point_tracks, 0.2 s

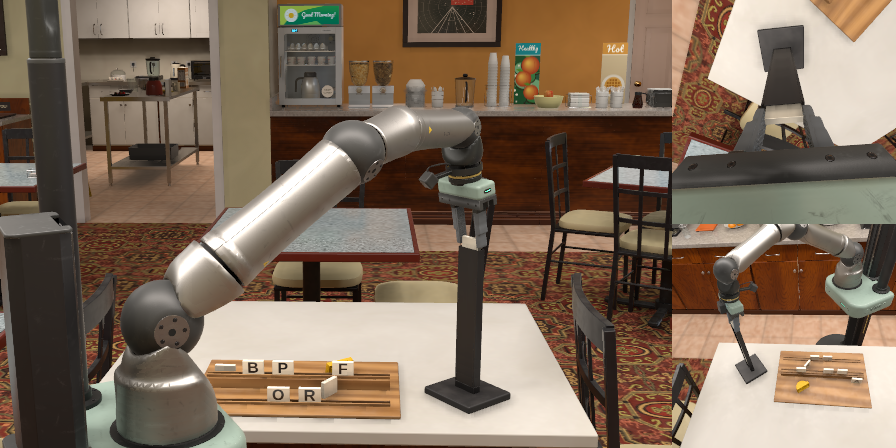R 265 29 1690, 14 94 31, -59 -17 79, 43. Base. Camera 729, -1 -98 -22
0: (464.4, 179.0, 1.653)
1: (482.0, 240.6, 1.665)
2: (459.0, 234.7, 1.715)
base: (0.000, 0.000, 0.000)

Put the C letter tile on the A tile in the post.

0: (464.4, 179.0, 1.653)
1: (480.0, 240.1, 1.670)
2: (460.9, 235.2, 1.710)
